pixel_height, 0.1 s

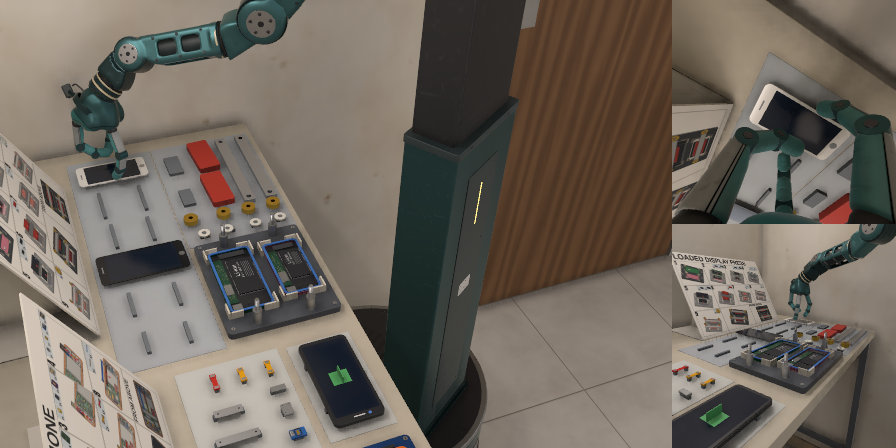R -446 990 1394, -12 99 -4, 92 12 37, 62, tips 0 15 126, 44 26 152, -45 26 153. Base. Camera 1030, 2 63 77, 100 -3 0

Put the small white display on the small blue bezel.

R098162036500500500501t500500501i500500500m501500500 B500500500
